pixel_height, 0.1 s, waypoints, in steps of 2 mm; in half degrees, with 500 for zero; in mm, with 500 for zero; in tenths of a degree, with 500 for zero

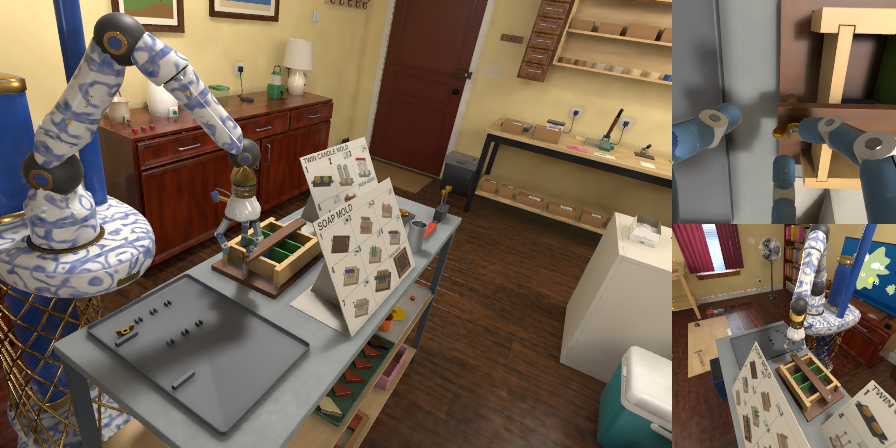R -170 585 918, 1 100 -1, 84 0 55, 41, tips 0 -44 147, 18 10 147, -18 10 146. Base. Camera 1549, 6 47 88, 99 -13 0

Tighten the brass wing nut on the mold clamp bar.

R244245482500399500499t500499500i500499500m500500500 B500500500
